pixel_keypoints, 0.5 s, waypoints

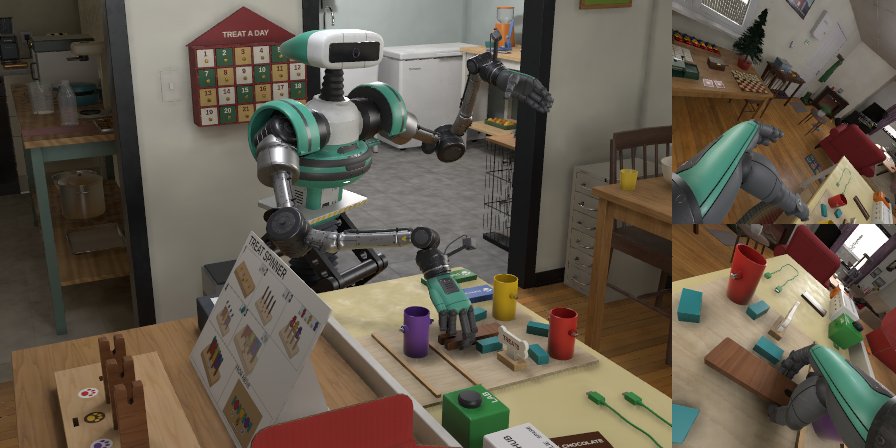R 260 243 1655, 5 94 34, 41 29 -86, 43, tips 15 16 124, 24 73 125, 6 74 126, -10 40 66, -21 40 59. L 514 -336 2068, -3 65 -76, -99 -11 -5, 96, tips 15 12 123, 21 -106 124, 4 -106 125, -13 -107 122, -28 -104 102. Base. Camera 1592, -1 -95 -32

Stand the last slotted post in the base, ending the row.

R620592500614661495625674505t502527494i499487498m500487496r500500497l500500497 L683278500 B500500500
